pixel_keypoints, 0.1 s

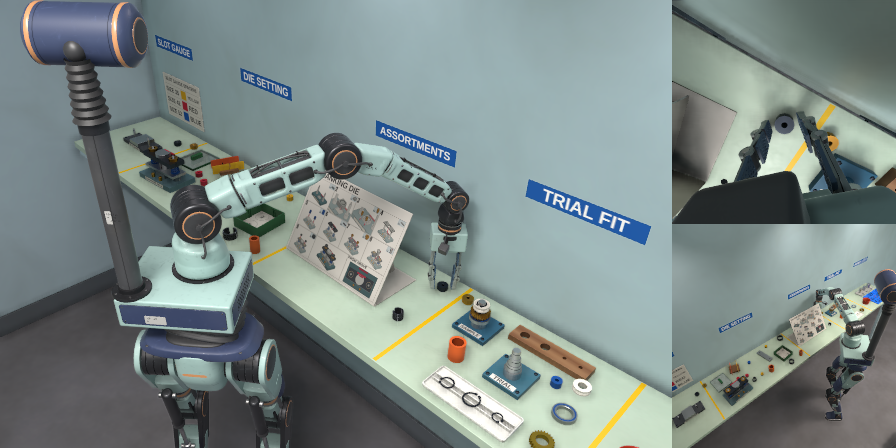R 310 165 1720, 0 84 54, 100 3 -5, 47. Base. Camera 1089, 0 -85 -53

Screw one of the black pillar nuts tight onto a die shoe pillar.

R609533500601583499610584501 B500500500
